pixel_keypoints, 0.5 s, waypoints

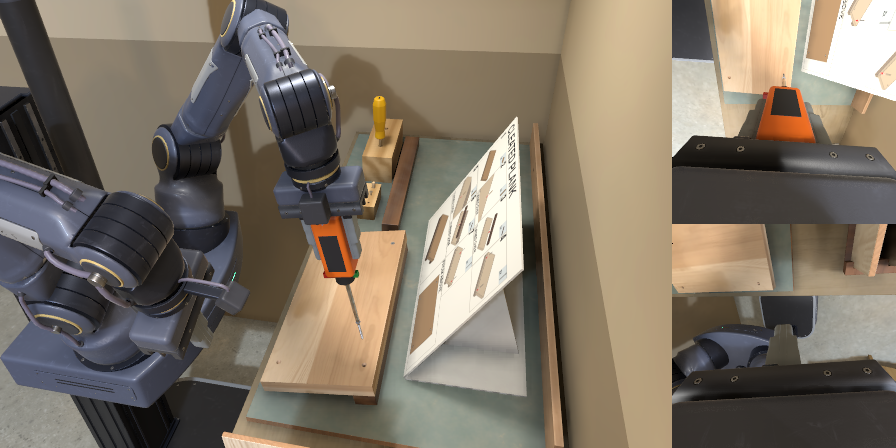R -165 139 713, 12 56 82, -20 82 -53, 0. L 2 35 808, 22 78 58, 95 -4 -30, 42. Base. Camera 798, -6 -79 -61

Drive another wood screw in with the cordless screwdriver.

R330599500369652502363680499 L478450485518556488482557485 B500500500
